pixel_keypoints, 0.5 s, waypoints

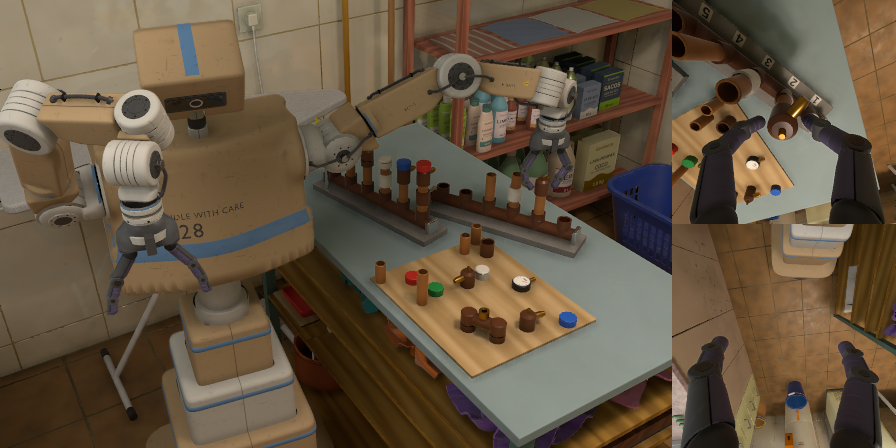R -280 113 1173, 3 84 53, 94 -21 28, 126, tips 0 -74 146, 0 74 147. L 494 -96 1763, 2 84 54, 100 -7 7, 43, tips 0 30 146, 0 -30 146. Base. Camera 1826, -4 -85 -53

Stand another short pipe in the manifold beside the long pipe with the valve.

R311510500278621500369588500 L702344480706413480684416480t500500500i500499500 B500500499
